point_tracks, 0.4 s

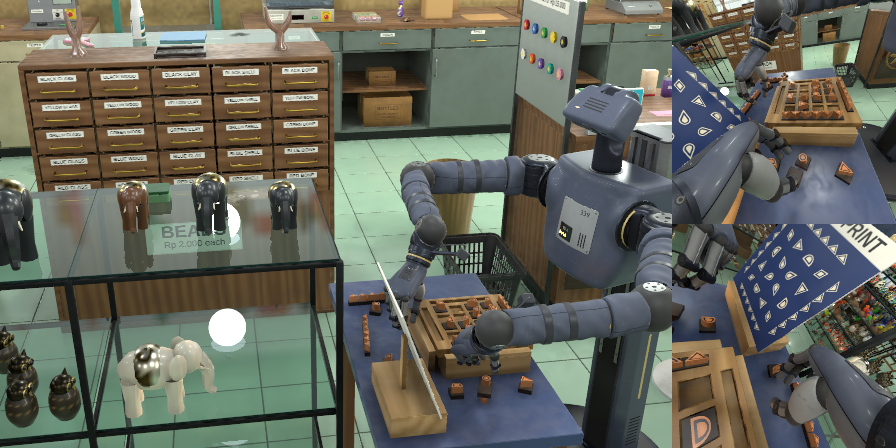R 168 229 1845, 1 92 40, -64 31 -71, 26, tips 15 26 124, 23 67 126, 6 67 126, -10 40 66, -21 39 60. L 318 292 1666, 36 72 59, 56 34 -75, 28, tips 15 -25 124, 24 -69 126, 7 -68 125, -10 -40 66, -21 -39 60. Camera 1828, 0 -91 -41
0: (408.5, 275.3, 1.797)
1: (412.5, 317.1, 1.862)
2: (401.3, 324.9, 1.829)
3: (0.015, 0.026, 0.124)
4: (0.023, 0.067, 0.126)
5: (0.006, 0.067, 0.126)
6: (-0.010, 0.040, 0.066)
7: (-0.021, 0.039, 0.060)
10: (470.8, 324.9, 1.595)
11: (493.8, 366.9, 1.648)
12: (477.6, 356.2, 1.684)
13: (0.015, -0.025, 0.124)
14: (0.024, -0.069, 0.126)
15: (0.007, -0.068, 0.125)
16: (-0.010, -0.040, 0.066)
17: (-0.021, -0.039, 0.060)

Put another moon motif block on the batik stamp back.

0: (408.6, 275.3, 1.798)
1: (412.6, 317.0, 1.862)
2: (401.3, 324.9, 1.829)
4: (0.023, 0.068, 0.126)
10: (471.8, 337.2, 1.582)
11: (495.9, 367.7, 1.656)
12: (476.1, 359.2, 1.684)
16: (-0.010, -0.040, 0.065)
